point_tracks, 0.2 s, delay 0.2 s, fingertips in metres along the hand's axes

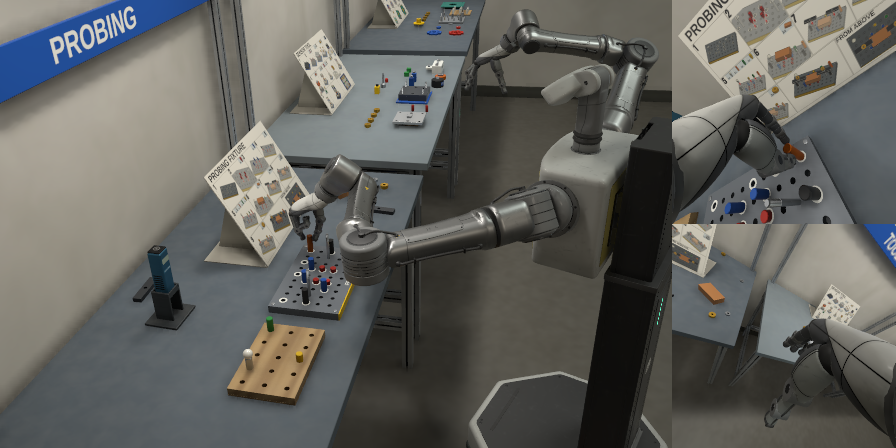R 483 -438 2187, 5 87 48, -81 -24 53, 104, tips 9 -10 133, 25 112 135, 7 113 135, -11 113 131. L -77 33 1870, 5 88 48, 97 7 -23, 10, tips 15 -32 134, 18 -67 136, 7 -48 68, -11 -47 60. Base. Camera 1000, -5 -87 -48
0: (486.8, 50.1, 2.129)
1: (503.0, 89.8, 2.155)
2: (467.2, 84.7, 2.220)
3 thumb: (0.009, -0.010, 0.133)
4 index: (0.025, 0.112, 0.135)
5 middle: (0.007, 0.113, 0.135)
6 ring: (-0.011, 0.113, 0.131)
10: (303.9, 195.9, 1.813)
11: (312.4, 235.3, 1.867)
12: (302.1, 234.5, 1.873)
13 thumb: (0.015, -0.032, 0.134)
14 index: (0.018, -0.067, 0.136)
15 middle: (0.007, -0.048, 0.068)
16 ring: (-0.011, -0.047, 0.060)
base: (0.000, 0.000, 0.000)

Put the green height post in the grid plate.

0: (486.8, 50.1, 2.130)
1: (502.9, 89.9, 2.155)
2: (467.2, 84.7, 2.220)
10: (303.9, 195.7, 1.811)
11: (312.6, 235.1, 1.865)
12: (301.8, 234.3, 1.872)
13 thumb: (0.015, -0.031, 0.135)
14 index: (0.017, -0.070, 0.136)
15 middle: (0.006, -0.047, 0.077)
16 ring: (-0.011, -0.043, 0.068)
